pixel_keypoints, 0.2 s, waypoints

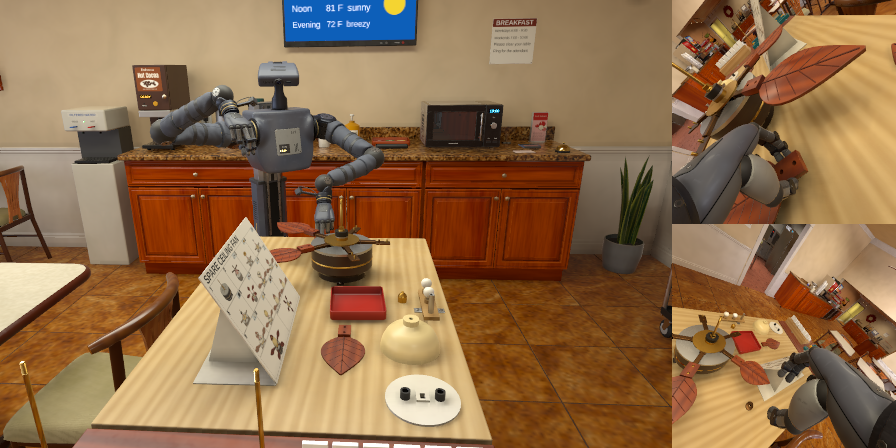R -297 -243 1552, 11 98 18, 55 9 -83, 44, tips 15 17 124, 24 76 126, 6 77 126, -10 41 66, -22 39 60. L -60 56 1825, 2 95 31, 0 -31 95, 28, tips 15 -24 124, 23 -67 125, 6 -68 125, -9 -41 58, -21 -40 52. Base. Camera 1437, -1 -95 -32

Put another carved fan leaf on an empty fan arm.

R405336500t501500500i500499500m500499500r500500499l500500500 L493461506493503502495507510t503469489i498516495m499515494r499499499l500500500 B500500500
